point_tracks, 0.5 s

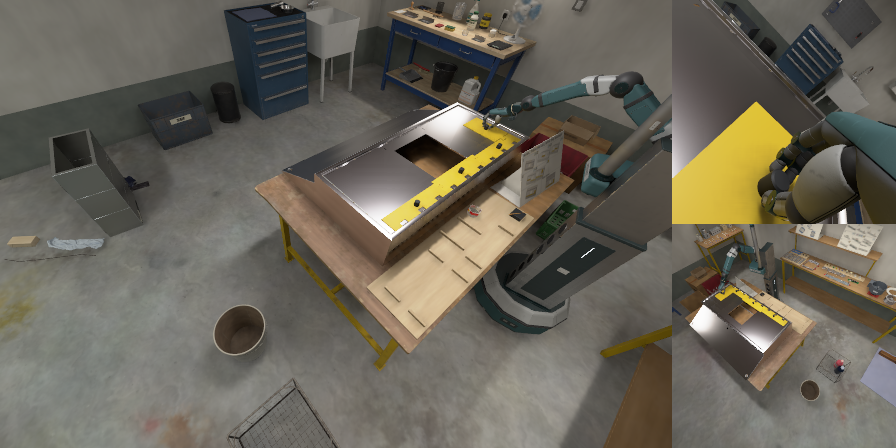R 895 -577 1650, -9 55 83, -62 -69 39, 16, tips 15 33 123, 23 65 125, 6 64 125. Base. Camera 1087, 5 -63 -77
0: (498.6, 106.9, 1.551)
1: (489.4, 126.9, 1.643)
2: (484.3, 123.5, 1.657)
3: (0.015, 0.033, 0.123)
4: (0.023, 0.065, 0.125)
5: (0.006, 0.064, 0.125)
base: (0.000, 0.000, 0.000)

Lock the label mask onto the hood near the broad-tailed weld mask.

0: (499.0, 106.8, 1.553)
1: (488.8, 125.9, 1.649)
2: (485.8, 123.9, 1.658)
3: (0.016, 0.046, 0.119)
4: (0.022, 0.056, 0.123)
5: (0.006, 0.058, 0.122)
